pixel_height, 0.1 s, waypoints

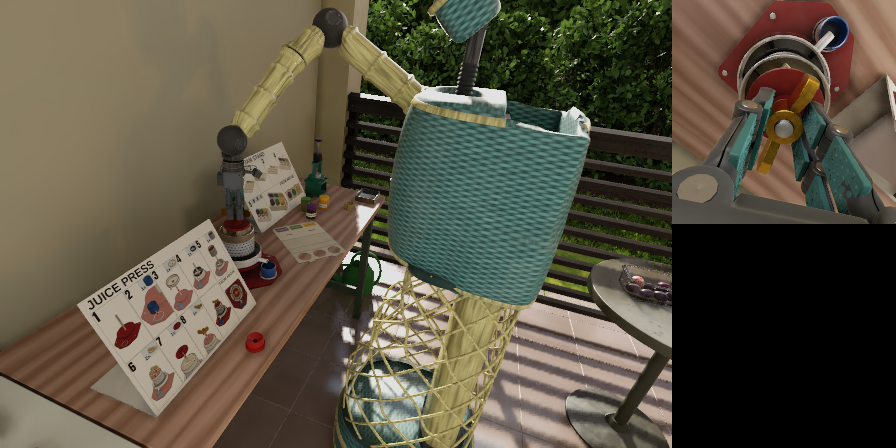R -278 560 1100, 0 100 -1, 13 -1 -99, 29. Base. Camera 774, 4 47 88, 100 -8 0

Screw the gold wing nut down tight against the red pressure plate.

R235211213501537500471 B500500500
